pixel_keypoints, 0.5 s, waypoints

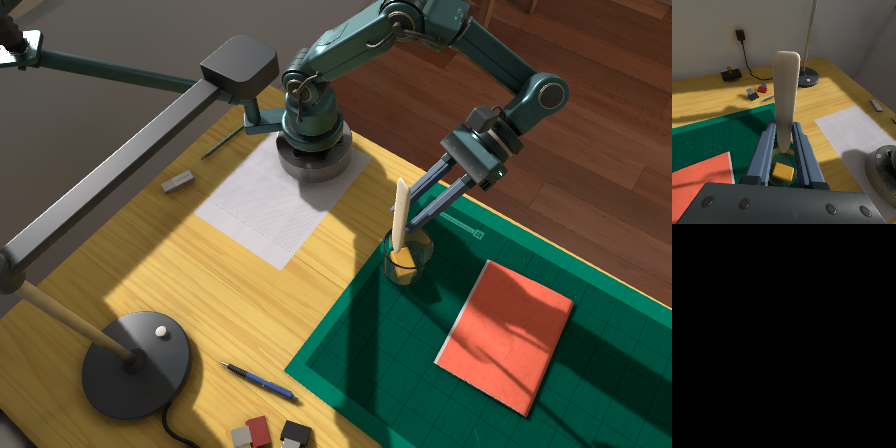R 98 -10 677, -70 66 26, -50 -72 48, 23. Camera 791, -2 -49 -87

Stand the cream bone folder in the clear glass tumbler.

R622438573569535580555508574
